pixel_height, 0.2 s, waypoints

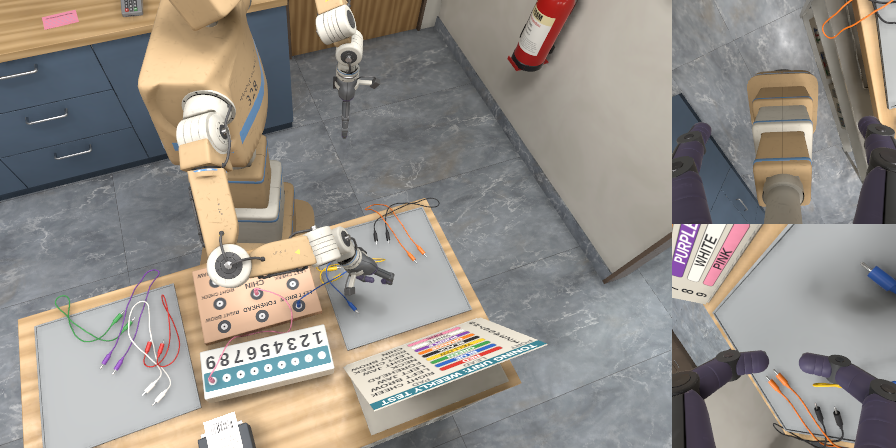R 158 1195 475, 55 83 -7, -79 54 29, 23, tips 0 -20 130, 0 20 130. L 61 1044 931, 0 100 0, -1 0 -100, 126, tips 0 75 146, 0 -74 147. Base. Camera 1310, 3 88 48, 100 -3 0

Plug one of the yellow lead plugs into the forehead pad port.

R361274111527524515501t500500500i500500500 L343112266 B500500500
